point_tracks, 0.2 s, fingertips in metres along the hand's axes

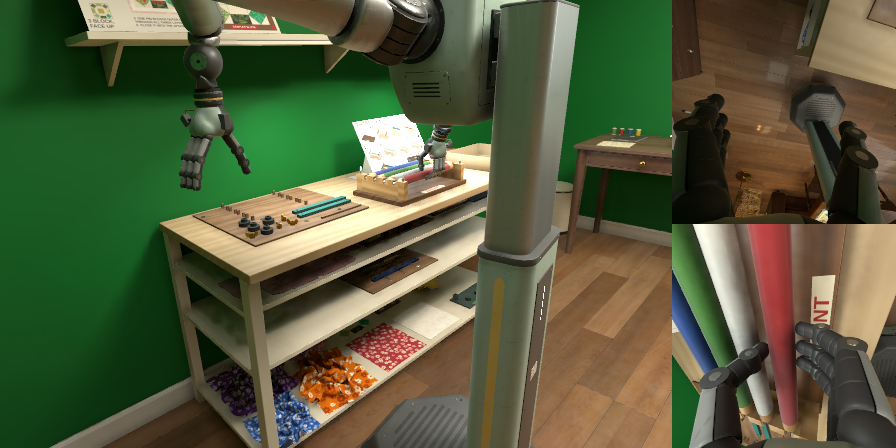R 368 -209 1756, -19 82 54, 65 52 -55, 30, tips 0 -26 145, 23 21 146, 0 21 147, -23 21 146. L -257 -109 955, 5 94 34, 63 -29 72, 126, tips 0 76 145, 23 -74 147, 0 -74 147, -23 -74 147. Base. Camera 503, -5 -94 -34
0: (435.3, 144.4, 1.690)
1: (421.1, 168.7, 1.769)
2: (430.5, 174.3, 1.742)
3 thumb: (0.000, -0.026, 0.145)
4 index: (0.023, 0.021, 0.146)
5 middle: (0.000, 0.021, 0.147)
6 ring: (-0.023, 0.021, 0.146)
10: (210.5, 117.9, 0.915)
11: (244.2, 166.9, 1.008)
12: (189.5, 180.7, 0.902)
13 thumb: (0.000, 0.076, 0.145)
14 index: (0.023, -0.074, 0.147)
15 middle: (0.000, -0.074, 0.147)
16 ring: (-0.023, -0.074, 0.147)
base: (0.000, 0.000, 0.000)

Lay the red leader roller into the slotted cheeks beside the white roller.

0: (436.2, 142.0, 1.684)
1: (421.5, 166.3, 1.764)
2: (431.8, 172.3, 1.734)
3 thumb: (0.000, -0.028, 0.145)
4 index: (0.023, 0.024, 0.146)
5 middle: (0.000, 0.024, 0.147)
6 ring: (-0.023, 0.024, 0.146)
10: (210.5, 117.8, 0.915)
11: (244.2, 166.8, 1.008)
12: (189.5, 180.6, 0.902)
